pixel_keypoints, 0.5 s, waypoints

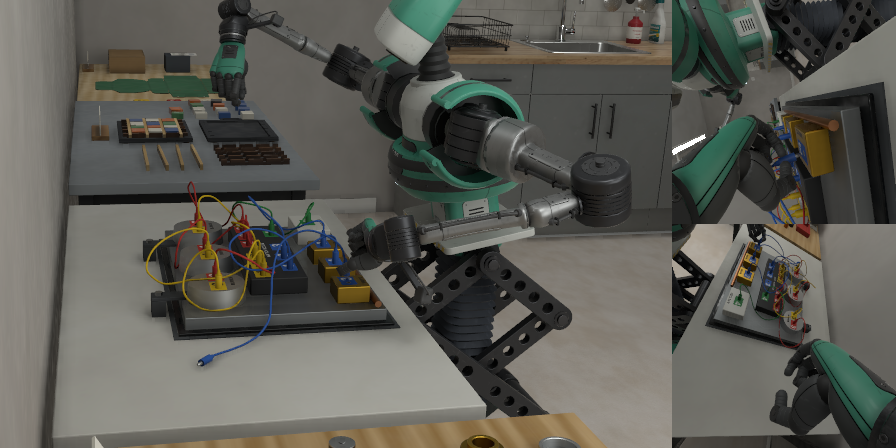R -220 -274 2327, 5 89 45, -13 46 -88, 11, tips 17 28 106, 17 66 108, 7 43 74, -10 40 66, -22 39 59. L 11 75 1802, -76 37 54, -45 32 -84, 1, tips 18 -34 106, 19 -56 108, 7 -45 63, -11 -43 56, -22 -42 52. Base. Camera 680, 4 -96 -29

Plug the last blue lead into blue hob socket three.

R398244500405317499402324501t500500500i500501500m500500499r500500500l500500500 L558532502503570503507566500t500497498i501504498m500500501r500500501l500500500 B500500500
